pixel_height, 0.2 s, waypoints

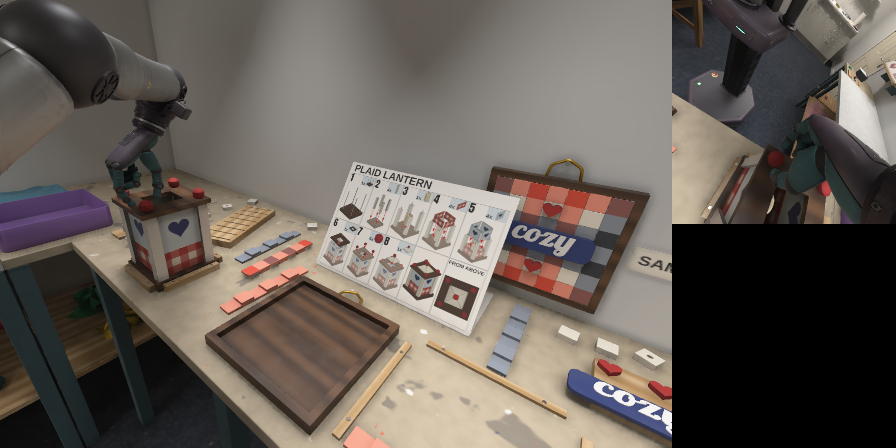R -396 240 631, 7 99 9, -63 11 -77, 21, tips 15 22 124, 15 72 125, 6 43 74, -10 41 66, -22 39 59. Base. Camera 466, 2 41 91, 100 -4 0

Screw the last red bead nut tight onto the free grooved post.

R144201215499496500499t500500500i500500500m500500500r500500500l500500499 B500500500
